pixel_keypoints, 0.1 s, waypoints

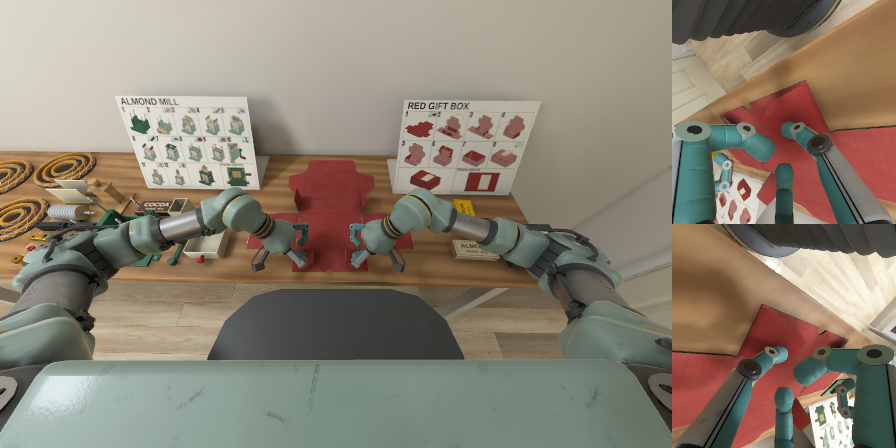R 56 87 649, -50 50 71, -87 -29 -41, 12, tips 0 -4 149, 17 9 109, -16 9 109. L -93 86 648, 50 49 71, -87 29 41, 13, tips 0 5 149, 16 -9 109, -17 -9 109. Base. Head 0 55. Camera 617, 0 -57 -82

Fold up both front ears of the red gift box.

R558499466535533474523527467t500499500i500500500m500500500 L419502448446537459458531452t500499499i500500501m500500500 B500501500 E501500
